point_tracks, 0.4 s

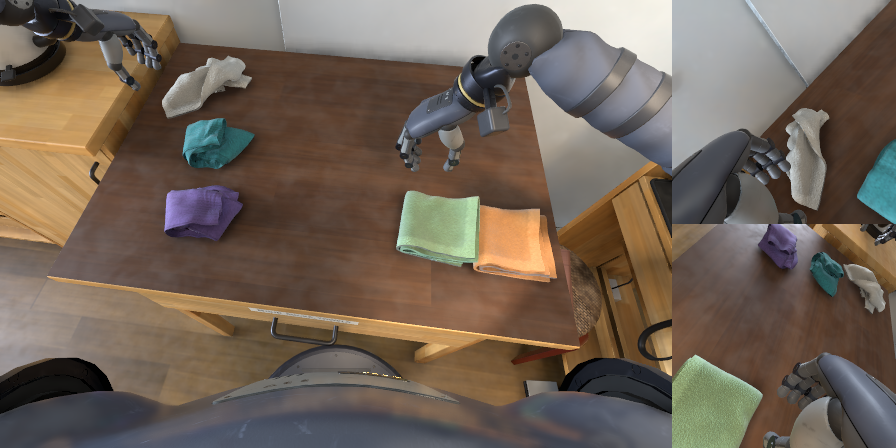R 163 -103 562, 26 53 80, -91 -14 39, 40, tips 15 20 124, 21 74 125, 4 75 125, -12 75 122, -28 77 110. L -364 -287 621, 2 43 90, -36 84 -40, 44, tips 15 -17 125, 21 -76 125, 4 -77 125, -13 -77 122, -27 -79 109. Base. Head 0 62. Camera 1347, 0 -47 -88
0: (427.8, 105.2, 0.465)
1: (448.5, 164.1, 0.550)
2: (412.8, 161.8, 0.573)
3: (0.015, 0.020, 0.124)
4: (0.021, 0.074, 0.125)
5: (0.004, 0.075, 0.125)
6: (-0.012, 0.075, 0.122)
7: (-0.028, 0.077, 0.110)
10: (100.6, 6.3, 0.513)
11: (132.3, 82.9, 0.609)
12: (152.4, 60.6, 0.634)
13: (0.015, -0.017, 0.125)
14: (0.021, -0.076, 0.125)
15: (0.004, -0.077, 0.125)
16: (-0.013, -0.077, 0.122)
17: (-0.027, -0.079, 0.109)
base: (0.000, 0.000, 0.000)
head: (0.000, 1.082)

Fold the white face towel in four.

0: (435.4, 93.6, 0.444)
1: (449.0, 158.6, 0.533)
2: (412.5, 152.5, 0.555)
3: (0.015, 0.019, 0.124)
4: (0.022, 0.074, 0.125)
6: (-0.013, 0.075, 0.122)
10: (111.4, 19.4, 0.557)
11: (139.4, 88.9, 0.652)
12: (158.1, 67.9, 0.677)
13: (0.015, -0.018, 0.125)
15: (0.004, -0.076, 0.125)
